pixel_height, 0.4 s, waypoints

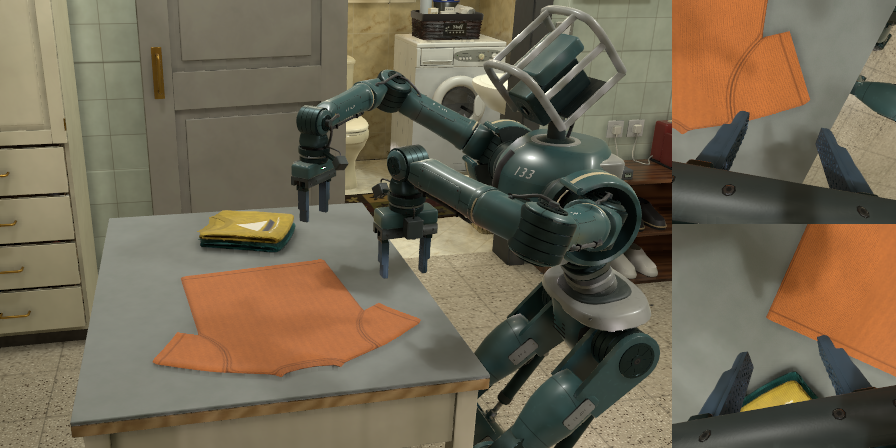R -43 577 1576, 0 100 0, -54 0 -84, 66. L 135 585 1288, 0 100 1, 95 -1 31, 69. Base. Camera 709, 0 36 93, 100 -1 0

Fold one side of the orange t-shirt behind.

R313223103500536500486 L398276101500500500487 B500500500
